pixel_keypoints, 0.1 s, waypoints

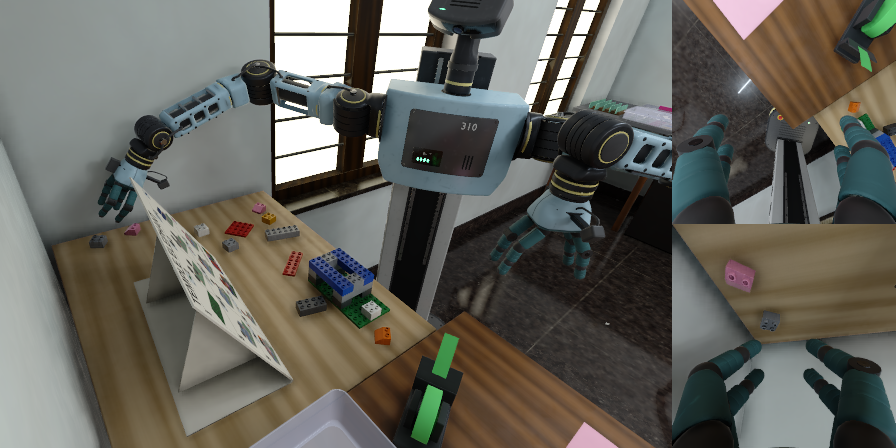R -559 -38 941, -56 81 16, 49 49 -72, 45, tips 18 -31 131, 19 31 131, -19 30 131, -19 -31 131. L 344 67 649, -8 84 53, -100 -6 -4, 112, tips 19 66 131, 19 -66 131, -19 -66 131, -19 66 131. Base. Camera 624, 8 -84 -53

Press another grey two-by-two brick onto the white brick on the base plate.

R279435495260477513251497507i500500500m500500500r500500500 L726465499661553500736560500 B500500500
